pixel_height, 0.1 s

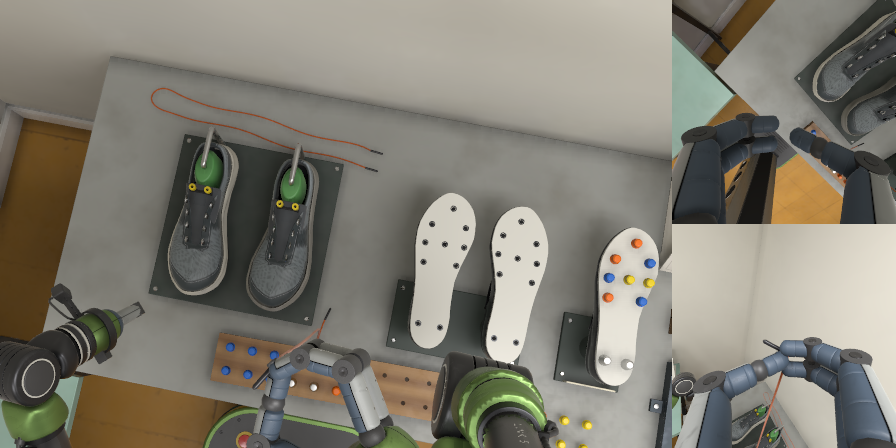R -55 582 -27, -63 7 77, 71 -35 61, 0, tips 0 -4 128, 12 5 131, -12 4 130. L -372 1188 -3, -8 99 10, 86 2 51, 10, tips 0 14 129, 12 -13 131, -12 -13 131. Base. Camera 1452, -1 99 13, 100 1 0

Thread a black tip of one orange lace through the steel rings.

R273359871500500500500t500502499i500497498m500498498 L109325264500500500501t500500500i500500500m500500500 B500500500
